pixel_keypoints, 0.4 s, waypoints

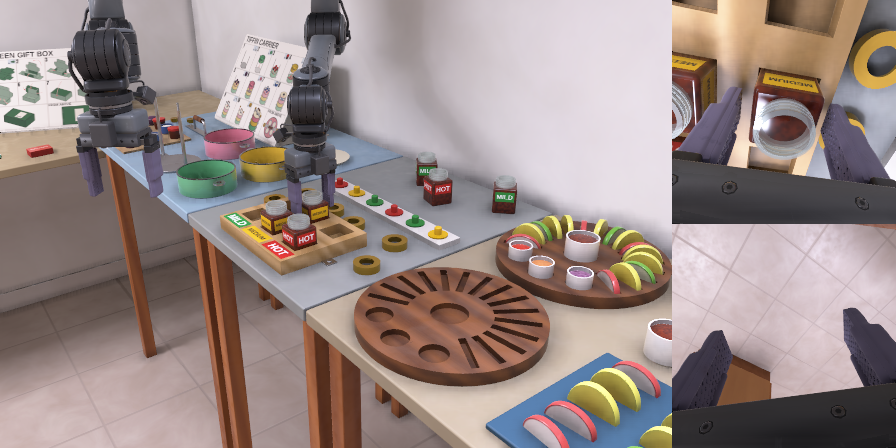R -338 -59 1023, 5 93 38, 98 2 -18, 94. L -49 -42 1320, 3 91 42, 82 -26 50, 68. Base. Camera 573, -3 -91 -42

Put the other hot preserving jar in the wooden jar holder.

R277334500258443500323445500 L480333482500412483464425483 B500500500
